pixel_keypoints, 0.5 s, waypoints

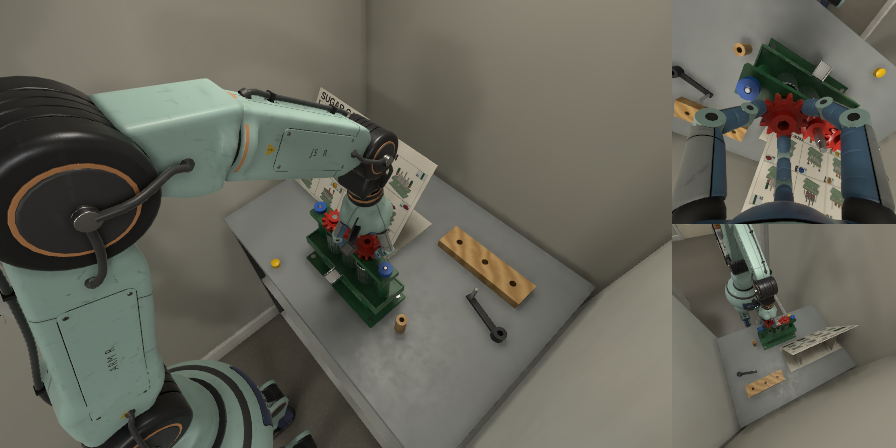R 63 39 685, 9 59 80, -62 -59 51, 45, tips 0 -31 146, 27 15 145, -26 15 145. Base. Camera 1659, -7 -57 -82

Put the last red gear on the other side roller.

R529476515538543519522520507t500513495i484491494m514490494 B500500500
